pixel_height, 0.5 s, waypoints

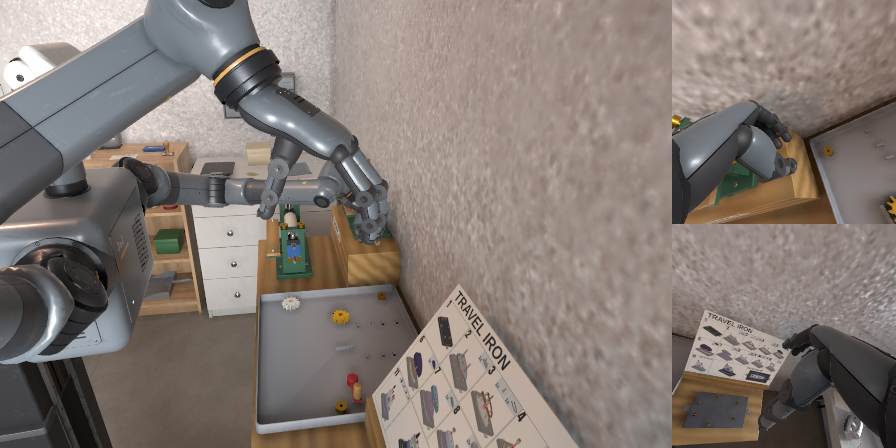R -17 186 404, 0 100 0, 98 0 -21, 96, tips 17 -13 122, 29 106 123, 6 107 125, -18 107 121. L 99 568 1075, 0 100 -1, -94 0 -33, 25, tips 16 -26 123, 25 -68 125, 6 -68 125, -13 -40 67. Base. Camera 775, 0 44 90, 100 -1 0

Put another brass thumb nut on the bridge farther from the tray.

R317212590t500500500r500500500 L382286053500475500501t500500500i500500500m500500500r500500500
